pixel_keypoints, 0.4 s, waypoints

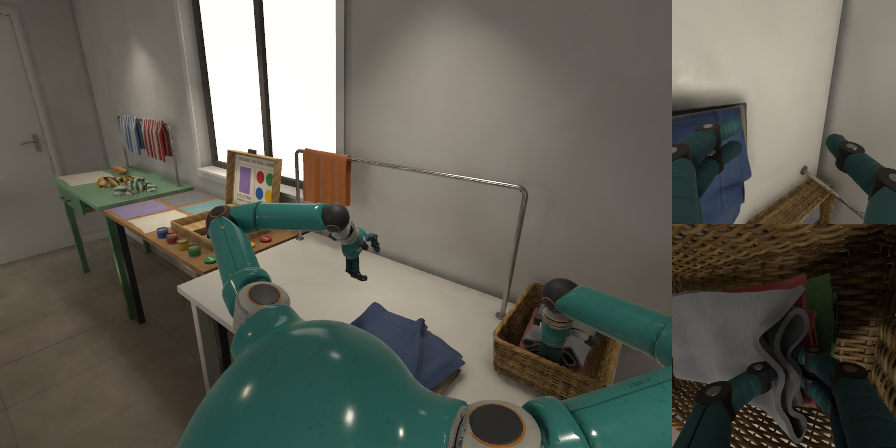R 534 315 902, 29 71 64, -58 66 -47, 0, tips 0 -9 145, 12 9 147, -12 8 147. L 96 111 1073, 42 54 73, 51 -81 31, 79, tips 0 49 146, 12 -48 147, -12 -48 146. Base. Camera 695, 0 -93 -36

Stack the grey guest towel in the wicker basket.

R719644506716677508712690504t500497500i500502499m500503499 L516524500540532501522578499t500500500i500499500m500500500 B500500500
